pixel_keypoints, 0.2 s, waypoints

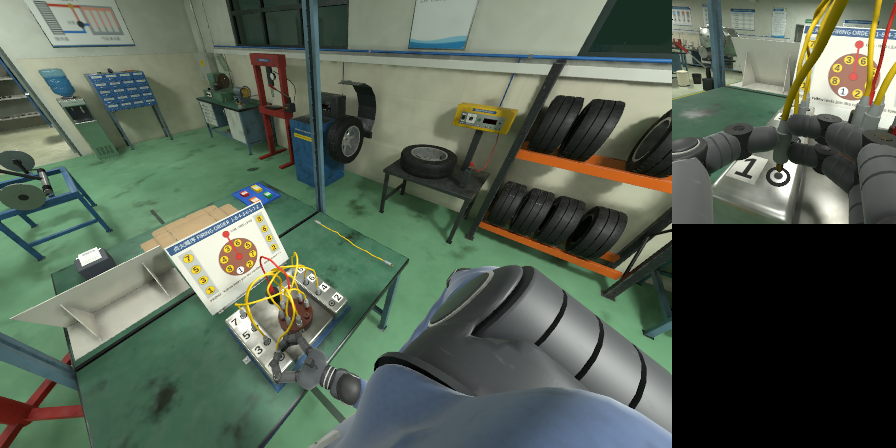R -196 423 751, -90 -22 37, 43 -61 67, 7, tips 0 -16 158, 15 12 160, -15 14 160. Base. Head -40 39. Camera 1732, 0 -77 -64

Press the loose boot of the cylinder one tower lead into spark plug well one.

R471711505440691510442683501t500517489i500485492m500485492 B500500500 E500500
